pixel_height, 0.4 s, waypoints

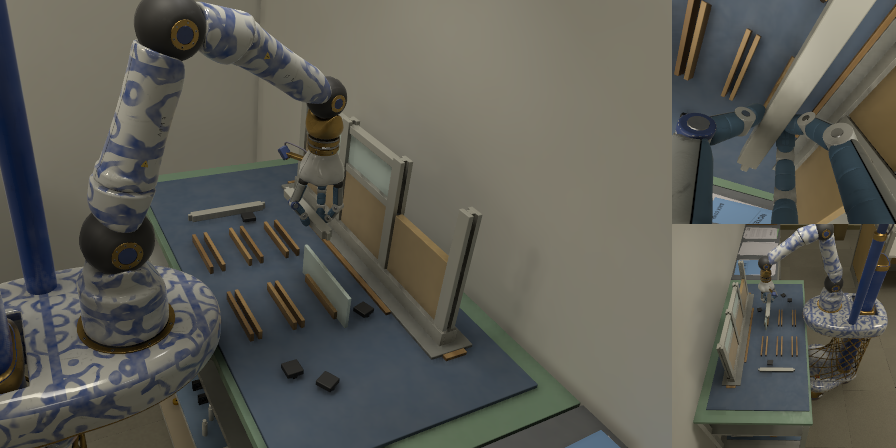R 22 619 1051, 2 100 2, 89 -3 46, 11, tips 0 -27 146, 5 5 145, -5 5 145. Base. Camera 818, 5 51 86, 100 -9 0

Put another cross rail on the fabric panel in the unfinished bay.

R384183298501500498518t500532483i467479466m532480468 B500500500
